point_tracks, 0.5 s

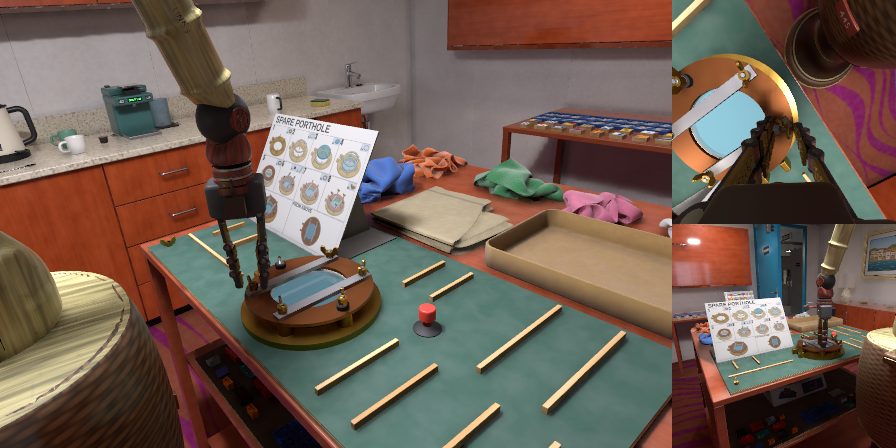R -152 90 812, 8 91 40, -99 11 -6, 32. Base. Camera 487, -8 -91 -40
0: (238.8, 211.3, 0.765)
1: (264.2, 272.0, 0.813)
2: (235.2, 275.4, 0.811)
base: (0.000, 0.000, 0.000)

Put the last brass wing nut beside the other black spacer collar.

0: (219.3, 182.5, 0.787)
1: (244.1, 242.0, 0.842)
2: (218.1, 247.6, 0.828)
